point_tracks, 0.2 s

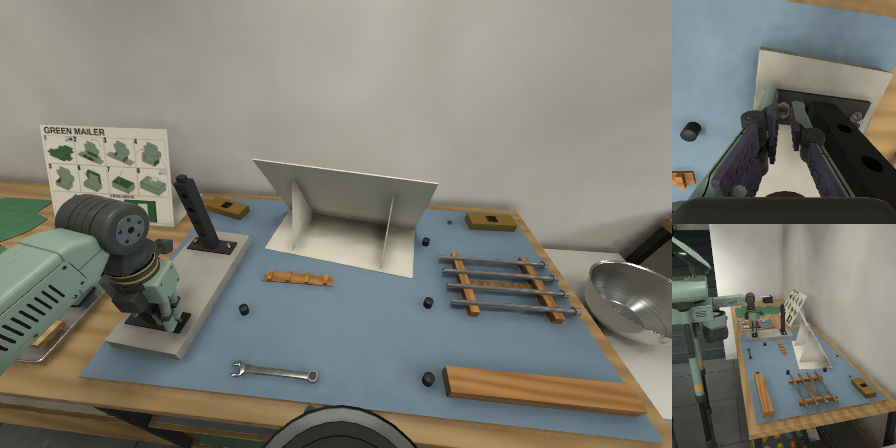R -329 180 496, -12 73 67, -99 -9 -9, 11. Base. Camera 556, 0 -75 -66
0: (142.1, 279.6, 0.416)
1: (173.9, 316.2, 0.498)
2: (157.4, 315.3, 0.495)
base: (0.000, 0.000, 0.000)

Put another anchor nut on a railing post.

0: (146.5, 277.9, 0.426)
1: (174.3, 313.9, 0.507)
2: (163.6, 313.2, 0.505)
